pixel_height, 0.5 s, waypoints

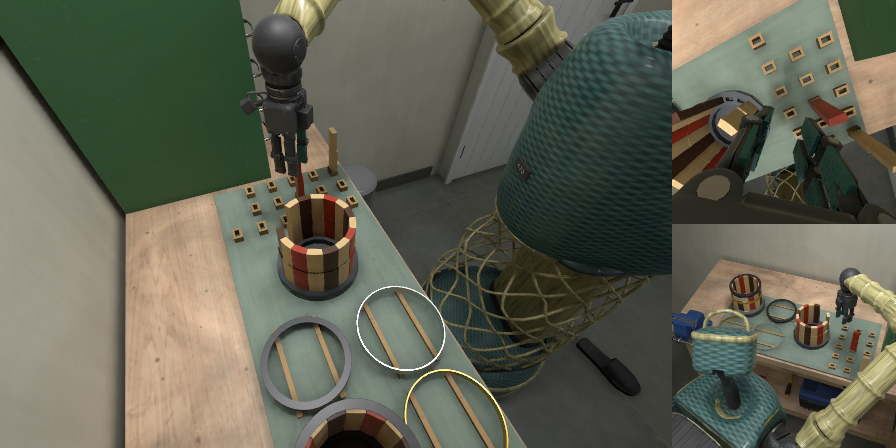R -90 444 561, -1 100 0, 32 1 95, 37. Base. Camera 653, 1 76 65, 100 -1 0

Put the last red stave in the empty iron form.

R294145199500591499500
